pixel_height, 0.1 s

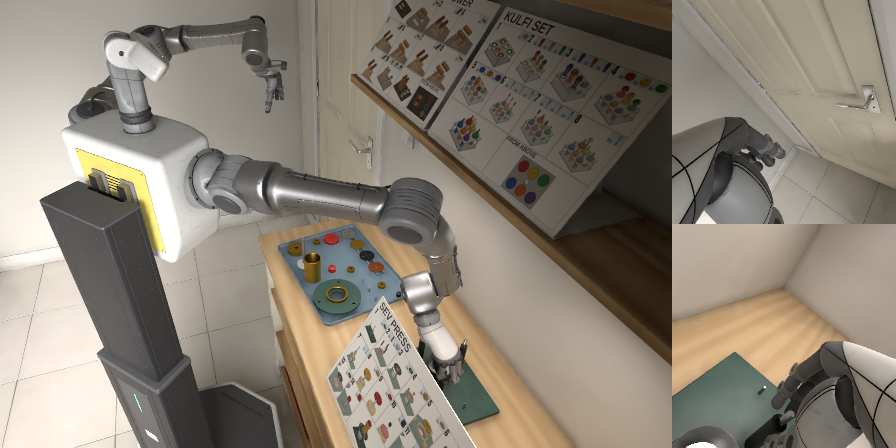R 278 989 722, 5 100 -1, 46 -3 -89, 25, tips 15 30 134, 26 71 135, 6 71 135, -11 44 70. L -206 595 1514, 0 100 0, -16 0 -99, 104, tips 9 10 133, 25 -112 135, 6 -113 135, -11 -113 131. Base. Camera 1083, 0 59 81, 100 -1 0

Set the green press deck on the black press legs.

R443369101500500500501t500500500i500500500m500501500r500500501 L274102488 B500500500
